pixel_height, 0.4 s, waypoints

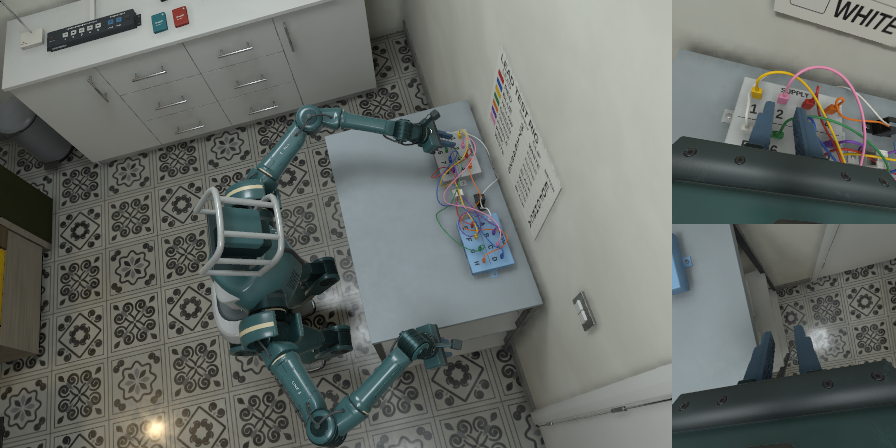R 66 1533 259, 42 90 10, 20 1 -98, 25. L 139 1606 971, 75 64 14, 19 -1 -98, 24. Base. Camera 1699, -15 91 39, 99 16 0

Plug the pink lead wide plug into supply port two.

R445347167 L423135146497501517505 B500500500
